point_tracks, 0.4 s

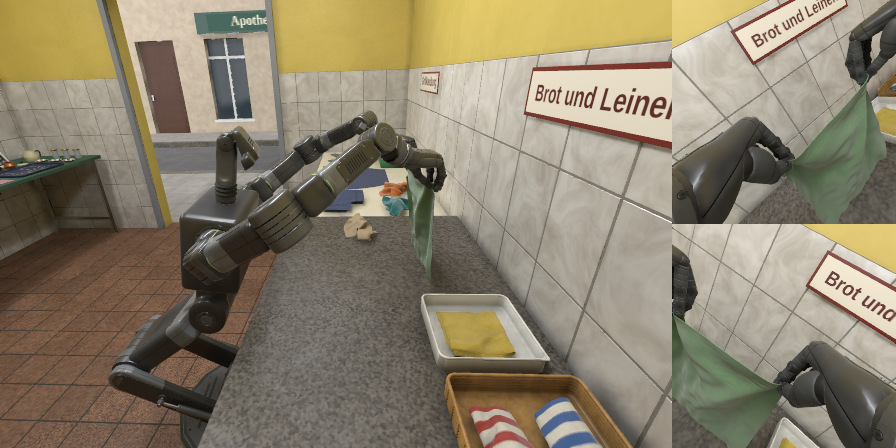R 254 -106 891, 37 72 59, 88 -48 3, 0, tips 12 45 123, 21 47 125, 6 54 128, -13 47 121, -28 49 109. L 247 -191 1105, 34 94 11, -84 25 48, 0, tips 13 -43 124, 22 -49 125, 8 -51 127, -12 -47 122, -28 -49 109. Base. Camera 604, -3 -91 -41
0: (419.3, 145.4, 0.821)
1: (425.9, 185.3, 0.891)
2: (432.3, 181.8, 0.892)
3: (0.012, 0.045, 0.123)
4: (0.021, 0.047, 0.125)
5: (0.006, 0.054, 0.128)
6: (-0.013, 0.047, 0.121)
7: (-0.028, 0.049, 0.109)
10: (397.6, 131.3, 1.092)
11: (406.1, 166.9, 1.110)
12: (411.7, 164.9, 1.101)
13: (0.013, -0.043, 0.124)
14: (0.022, -0.049, 0.125)
15: (0.008, -0.051, 0.127)
16: (-0.012, -0.047, 0.122)
17: (-0.028, -0.049, 0.109)
base: (0.000, 0.000, 0.000)

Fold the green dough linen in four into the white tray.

0: (421.2, 155.9, 0.831)
1: (428.3, 194.1, 0.902)
2: (434.7, 190.4, 0.902)
3: (0.020, 0.077, 0.105)
4: (0.018, 0.029, 0.115)
5: (0.005, 0.038, 0.119)
10: (399.4, 139.9, 1.105)
11: (408.1, 174.9, 1.122)
12: (413.6, 172.9, 1.112)
13: (0.020, -0.076, 0.105)
14: (0.019, -0.030, 0.116)
15: (0.005, -0.037, 0.119)
